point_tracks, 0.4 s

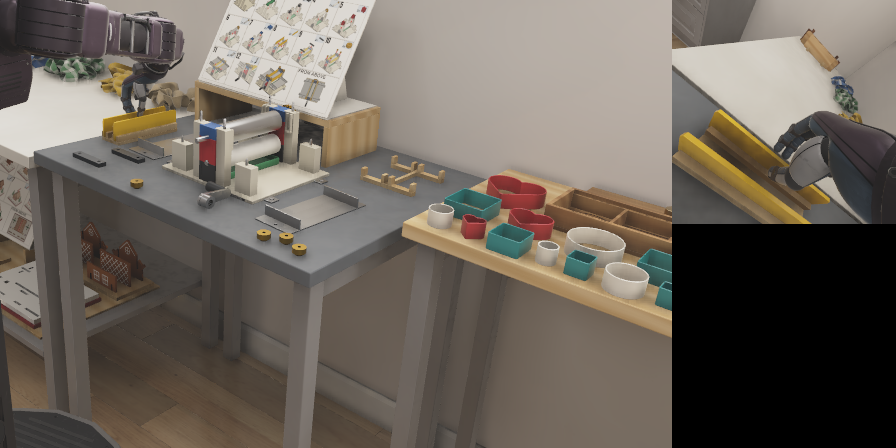R -485 -271 1847, -9 91 40, -79 -31 53, 17, tips 12 24 104, 20 54 106, 5 54 105, -8 34 55, -18 33 50. Base. Camera 1415, 8 -91 -40
0: (133.3, 61.2, 1.800)
1: (139.2, 112.5, 1.838)
2: (129.2, 109.0, 1.857)
3: (0.012, 0.024, 0.104)
4: (0.020, 0.054, 0.106)
5: (0.005, 0.054, 0.105)
6: (-0.008, 0.034, 0.055)
7: (-0.018, 0.033, 0.050)
base: (0.000, 0.000, 0.000)

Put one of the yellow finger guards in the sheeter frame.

0: (133.1, 63.1, 1.801)
1: (138.4, 114.1, 1.841)
2: (130.0, 111.1, 1.858)
3: (0.012, 0.029, 0.104)
4: (0.020, 0.048, 0.106)
5: (0.005, 0.050, 0.105)
